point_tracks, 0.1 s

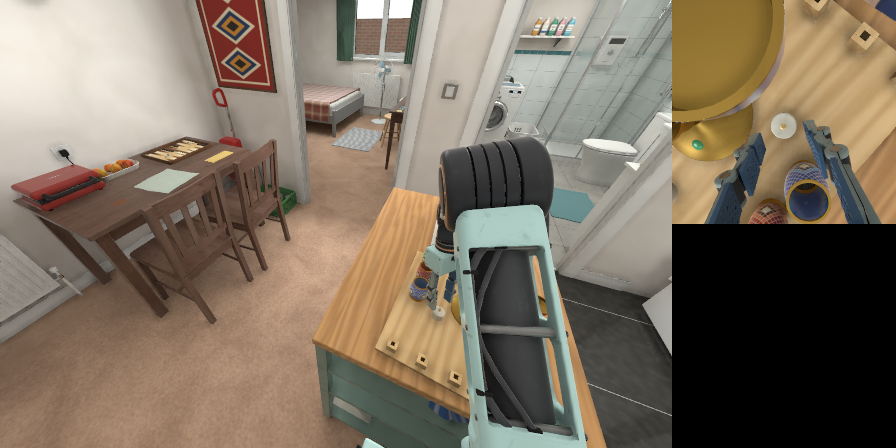R 310 221 720, 9 88 46, -91 26 -32, 50. Base. Camera 1509, 0 -78 -63
0: (444.3, 264.9, 0.664)
1: (448.5, 293.2, 0.731)
2: (430.1, 301.7, 0.709)
base: (0.000, 0.000, 0.000)

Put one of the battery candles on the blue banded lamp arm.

0: (444.3, 266.6, 0.666)
1: (448.5, 294.6, 0.733)
2: (430.2, 303.2, 0.711)
